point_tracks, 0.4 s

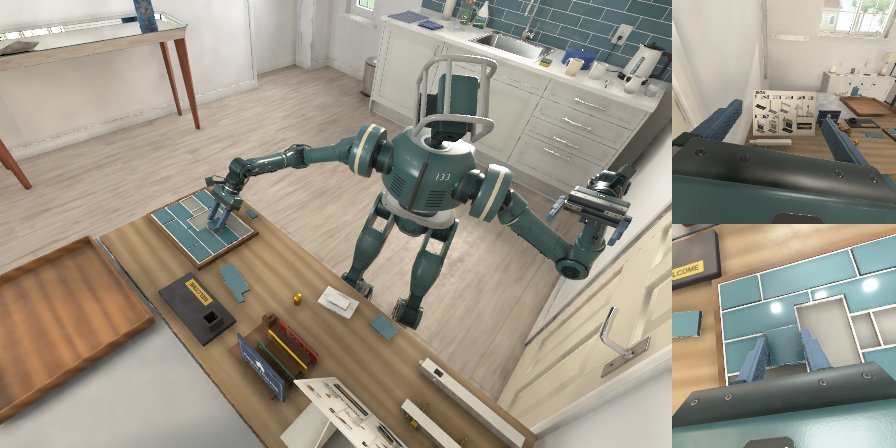R -424 -11 1219, -48 85 21, -73 -52 44, 45. L 532 7 752, -71 50 -50, -70 -42 58, 110. Base. Camera 936, 9 -71 -70
0: (229.0, 190.2, 1.195)
1: (220.1, 224.6, 1.205)
2: (209.5, 215.1, 1.234)
10: (598.2, 200.5, 0.811)
11: (548.2, 214.1, 0.790)
12: (614.8, 239.4, 0.714)
base: (0.000, 0.000, 0.000)

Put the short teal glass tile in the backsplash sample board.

0: (229.0, 191.1, 1.196)
1: (219.6, 224.8, 1.210)
2: (210.4, 216.5, 1.234)
10: (598.3, 200.5, 0.811)
11: (548.3, 214.1, 0.790)
12: (614.8, 239.4, 0.714)
